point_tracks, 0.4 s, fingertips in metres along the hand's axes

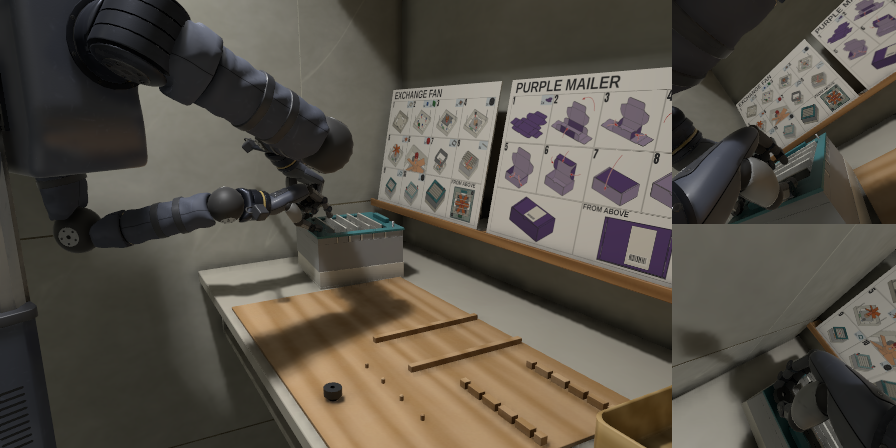R -82 -29 1285, 3 97 22, 64 -19 74, 12, tips 6 34 122, 25 58 124, 5 65 125, -10 41 57, -21 41 51. L -29 -8 1159, 65 57 50, -57 80 -18, 11, tips 16 -29 123, 15 -66 125, 6 -44 74, -10 -40 66, -21 -40 59. Base. Camera 1189, -3 -98 -22
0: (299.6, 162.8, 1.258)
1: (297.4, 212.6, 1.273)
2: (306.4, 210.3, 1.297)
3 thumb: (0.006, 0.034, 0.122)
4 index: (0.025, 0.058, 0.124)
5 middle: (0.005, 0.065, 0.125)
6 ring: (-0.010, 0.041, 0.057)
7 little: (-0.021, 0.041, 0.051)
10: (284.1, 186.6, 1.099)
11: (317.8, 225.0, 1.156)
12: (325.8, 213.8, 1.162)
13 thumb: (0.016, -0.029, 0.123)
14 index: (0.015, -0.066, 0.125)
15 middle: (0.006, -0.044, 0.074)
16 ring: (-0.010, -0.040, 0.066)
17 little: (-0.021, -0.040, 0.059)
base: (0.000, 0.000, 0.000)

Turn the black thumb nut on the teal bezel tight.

0: (301.6, 162.5, 1.258)
1: (299.4, 212.6, 1.269)
2: (308.3, 209.9, 1.299)
3 thumb: (0.005, 0.032, 0.122)
4 index: (0.025, 0.061, 0.124)
5 middle: (0.006, 0.069, 0.125)
6 ring: (-0.009, 0.040, 0.058)
7 little: (-0.021, 0.041, 0.052)
10: (284.8, 190.1, 1.101)
11: (315.2, 232.2, 1.157)
12: (328.5, 214.0, 1.166)
13 thumb: (0.012, -0.009, 0.125)
16 ring: (-0.010, -0.040, 0.065)
